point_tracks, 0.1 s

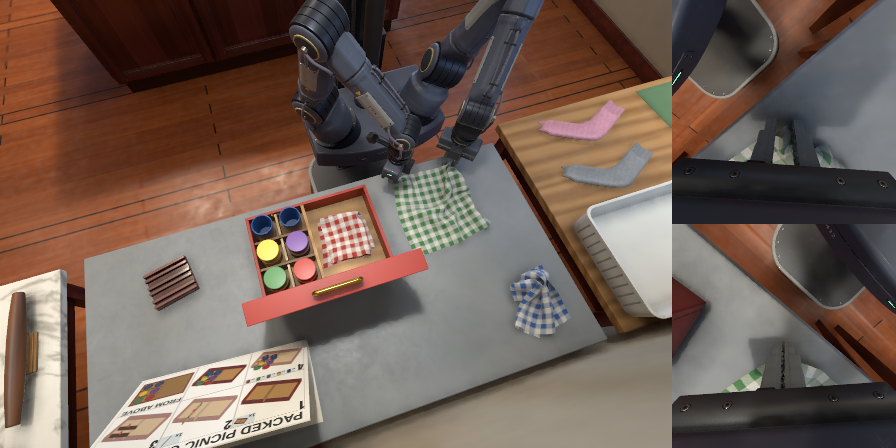R 174 -139 1037, 2 38 92, 46 -82 33, 2. L 353 -193 1054, 1 38 92, 89 42 -18, 18. Base. Camera 1730, -2 -38 -93
0: (397.8, 155.5, 0.926)
1: (390.2, 180.3, 1.034)
2: (393.1, 174.9, 1.041)
10: (461.1, 137.5, 0.943)
11: (454.1, 163.5, 1.051)
12: (442.6, 158.8, 1.058)
base: (0.000, 0.000, 0.000)

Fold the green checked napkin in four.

0: (397.8, 155.4, 0.926)
1: (390.4, 180.1, 1.034)
2: (393.0, 175.0, 1.040)
10: (461.1, 137.3, 0.943)
11: (456.4, 164.3, 1.049)
12: (440.5, 157.8, 1.058)
